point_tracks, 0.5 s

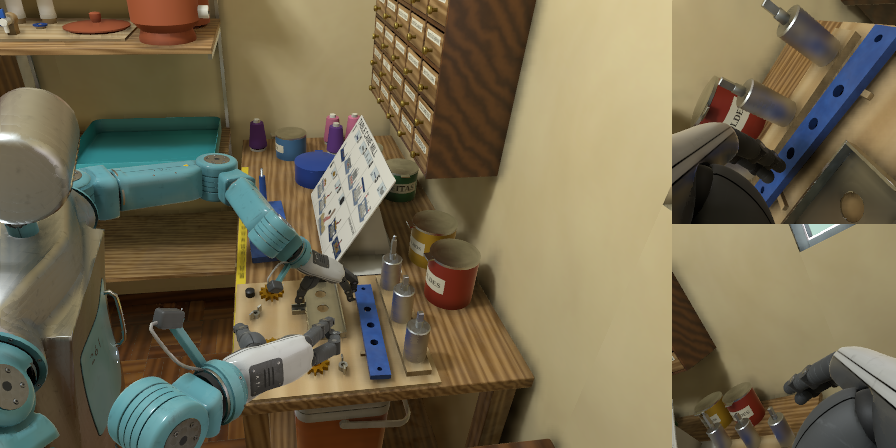R -67 138 655, -4 -15 99, 100 -2 4, 96, tips 15 -12 123, 21 106 124, 4 106 125. L -24 156 1071, -6 68 73, -99 6 -13, 96, tips 15 9 124, 21 -102 125, 4 -103 125. Base. Camera 1616, 3 -84 -54
0: (277.0, 368.0, 0.537)
1: (239.3, 329.0, 0.653)
2: (327.9, 326.6, 0.657)
3: (0.015, -0.012, 0.123)
4: (0.021, 0.106, 0.124)
5: (0.004, 0.106, 0.125)
10: (326.3, 260.9, 0.983)
11: (296.8, 297.8, 1.063)
12: (350.4, 293.7, 1.078)
13: (0.015, 0.009, 0.124)
14: (0.021, -0.102, 0.125)
15: (0.004, -0.103, 0.125)
base: (0.000, 0.000, 0.000)

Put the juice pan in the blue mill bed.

0: (277.0, 368.0, 0.537)
1: (239.3, 328.9, 0.653)
2: (327.9, 326.5, 0.657)
10: (326.6, 264.2, 0.987)
11: (298.4, 300.6, 1.067)
12: (349.2, 296.8, 1.082)
13: (0.015, 0.005, 0.125)
14: (0.021, -0.099, 0.126)
15: (0.004, -0.101, 0.125)
